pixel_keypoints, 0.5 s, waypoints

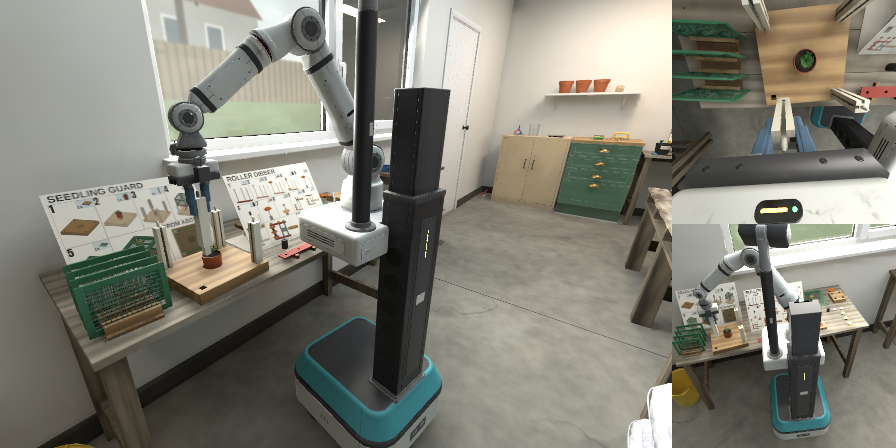R -351 -39 797, -1 94 35, 58 -28 76, 26. Base. Camera 1209, 0 -94 -35

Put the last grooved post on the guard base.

R352457491353527495365521486 B500500500
